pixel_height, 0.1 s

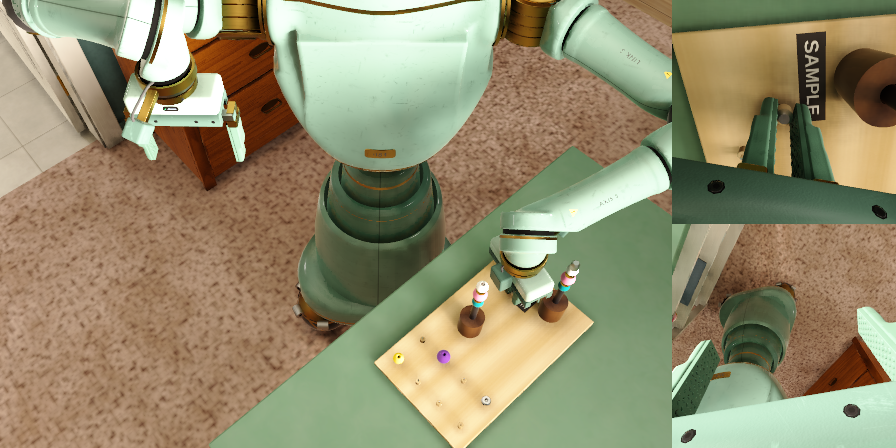R -222 670 553, 0 100 0, -100 0 6, 110. L 254 997 490, 10 99 4, 39 0 -92, 12. Camera 1020, -4 84 54, 100 5 0

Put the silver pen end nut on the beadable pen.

R199152345499499500500 L514291030500500500488
